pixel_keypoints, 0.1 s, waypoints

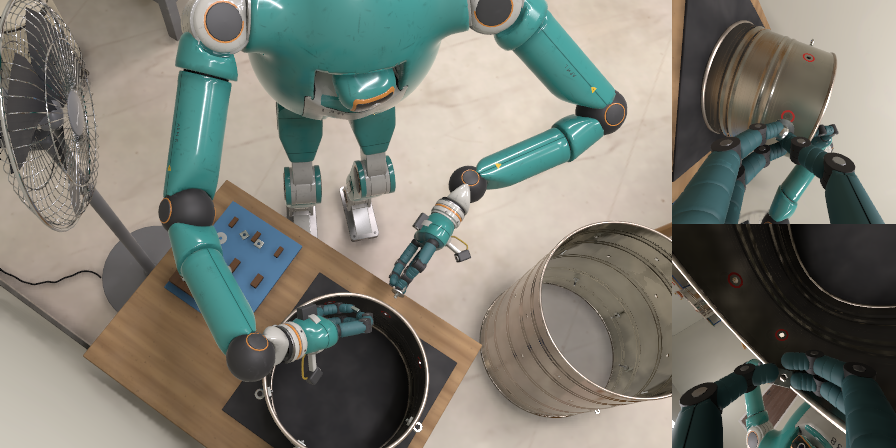R 40 156 1094, 71 -17 69, -70 -2 71, 6, tips 0 -14 129, 12 6 130, -12 13 131. L 118 108 1159, -57 78 -24, 23 -13 -96, 0, tips 0 4 145, 12 -9 147, -12 -3 145. Base. Camera 1253, 4 -36 -93

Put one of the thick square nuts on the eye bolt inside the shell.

R471663500527635501518632498t500502499i500501500m500497498 L595520488561598489556598494t500490495i500510495m500505498 B500500500
